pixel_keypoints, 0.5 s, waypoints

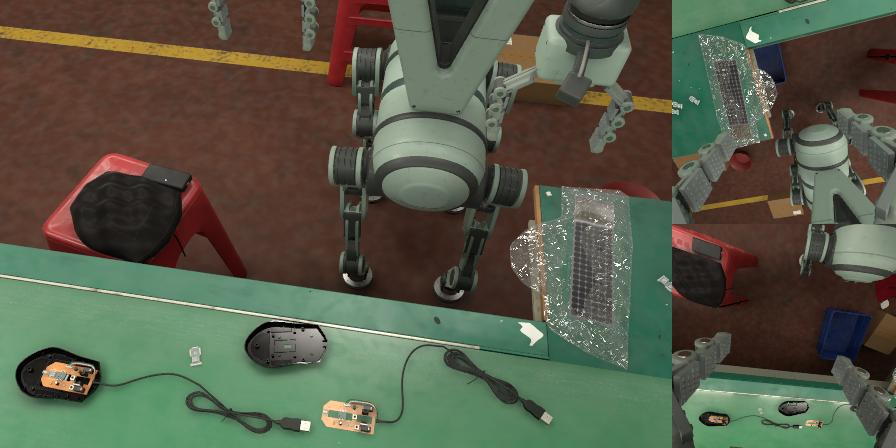R -102 -271 846, 1 63 78, 97 18 -15, 116. L 263 -105 724, -1 60 80, -99 -13 9, 116. Camera 756, 1 -60 -80

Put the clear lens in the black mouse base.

R353116481353215499408239424 L737259500
